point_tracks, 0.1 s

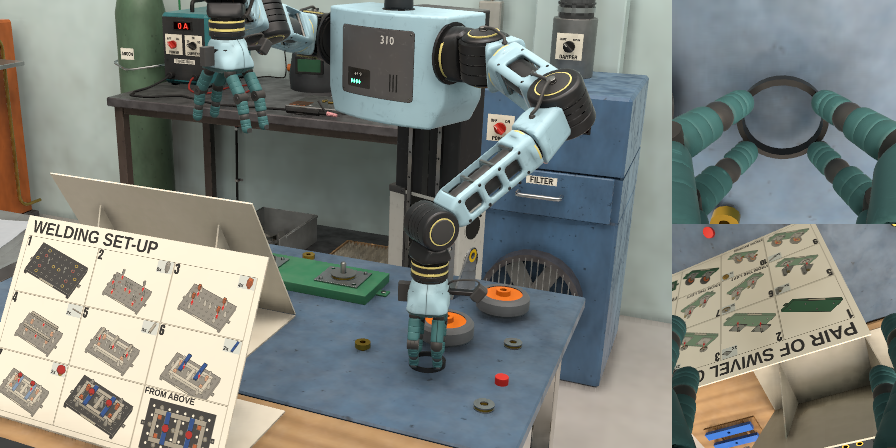R -180 -181 1476, -1 94 33, 71 24 -66, 112, tips 19 -66 131, 19 66 131, -19 66 131, -19 -66 131. L 149 211 1422, 1 94 33, -20 32 -92, 33, tips 19 24 131, 19 -26 131, -19 -25 131, -19 24 131. Base. Camera 1495, 1 -95 -33
0: (226.6, 44.8, 1.437)
1: (205.0, 110.5, 1.520)
2: (254.2, 122.5, 1.433)
3: (0.019, -0.066, 0.131)
4: (0.019, 0.066, 0.131)
5: (-0.019, 0.066, 0.131)
6: (-0.019, -0.066, 0.131)
10: (428.2, 284.3, 1.382)
11: (424.4, 359.6, 1.397)
12: (427.9, 344.6, 1.446)
13: (0.019, 0.024, 0.131)
14: (0.019, -0.026, 0.131)
15: (-0.019, -0.025, 0.131)
16: (-0.019, 0.024, 0.131)
base: (0.000, 0.000, 0.000)

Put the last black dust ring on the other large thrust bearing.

0: (226.3, 44.8, 1.437)
1: (204.9, 110.5, 1.520)
2: (254.1, 122.4, 1.433)
10: (399.6, 264.2, 1.415)
11: (398.0, 335.4, 1.440)
12: (404.0, 325.0, 1.474)
13: (0.019, 0.009, 0.126)
14: (0.019, -0.003, 0.124)
15: (-0.019, -0.003, 0.123)
16: (-0.019, 0.002, 0.124)
